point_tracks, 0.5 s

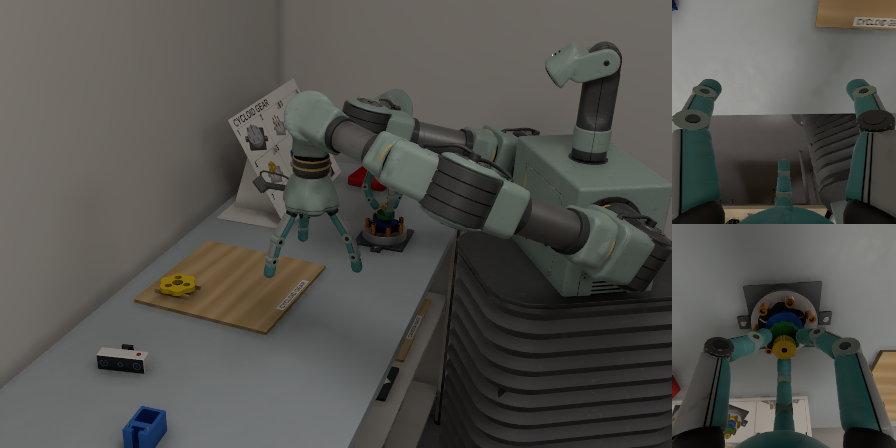R 119 -45 1892, -3 91 42, -79 24 -57, 33, tips 0 -24 147, 21 12 147, -21 13 147. L -44 53 1331, -3 91 42, -18 -42 89, 142, tips 0 82 147, 71 -41 147, -71 -41 147. Base. Camera 842, 3 -91 -42
0: (387.9, 156.7, 1.841)
1: (393.5, 201.7, 1.907)
2: (376.7, 206.8, 1.877)
3: (0.000, -0.024, 0.147)
4: (0.021, 0.012, 0.147)
5: (-0.021, 0.013, 0.147)
10: (309.9, 188.4, 1.281)
11: (302.2, 233.9, 1.403)
12: (316.4, 278.0, 1.259)
13: (0.000, 0.082, 0.147)
14: (0.071, -0.041, 0.147)
15: (-0.071, -0.041, 0.147)
base: (0.000, 0.000, 0.000)

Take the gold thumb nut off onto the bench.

0: (388.0, 157.0, 1.841)
1: (395.1, 207.3, 1.878)
2: (375.8, 201.9, 1.905)
3: (0.000, -0.025, 0.147)
4: (0.022, 0.013, 0.147)
10: (310.0, 188.4, 1.281)
11: (302.2, 233.9, 1.403)
12: (316.4, 278.0, 1.259)
